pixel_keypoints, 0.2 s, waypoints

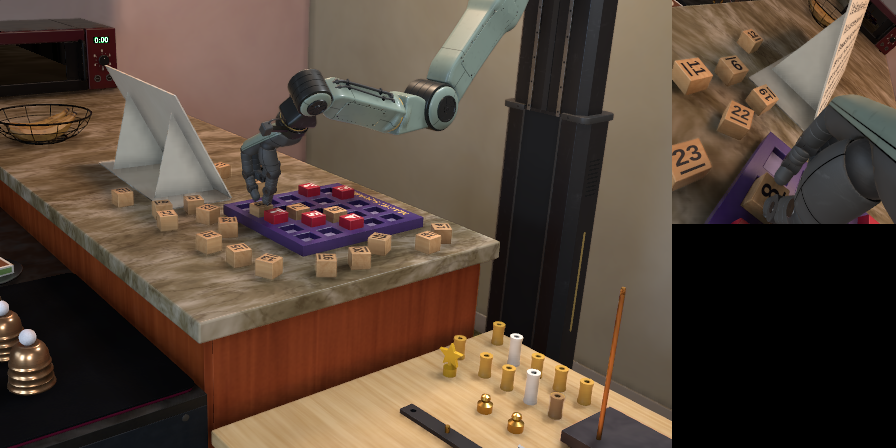R -153 -61 1713, -3 94 35, -68 -27 68, 5, tips 19 39 149, 21 73 150, 8 53 90, -13 49 80. Base. Camera 585, 4 -94 -33

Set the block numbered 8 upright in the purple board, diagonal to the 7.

R425368501433456499417450501t500488500i498512500m500500500r500500500 B500500500
